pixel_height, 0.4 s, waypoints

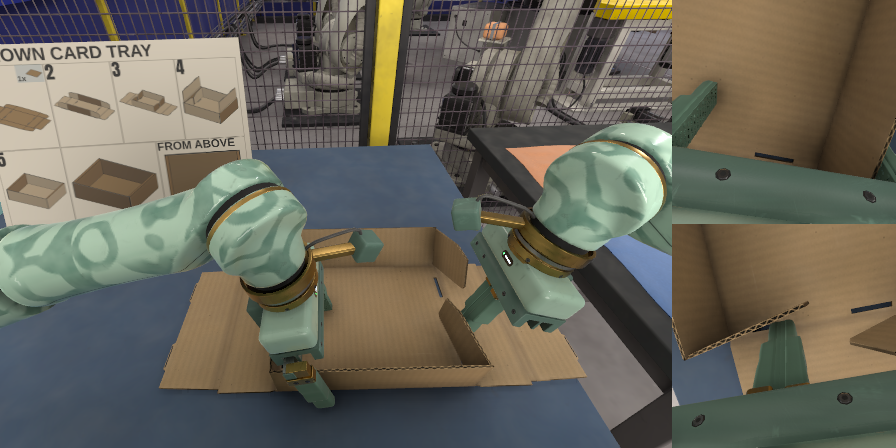R 157 344 229, -33 95 -1, -4 0 100, 0. L -16 366 211, 26 97 3, 3 2 -100, 110. Base. Head -3 40. Camera 382, 0 64 77, 100 0 0

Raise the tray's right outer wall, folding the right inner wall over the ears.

R501308041496519494501 L322345014499500500501 B500500500
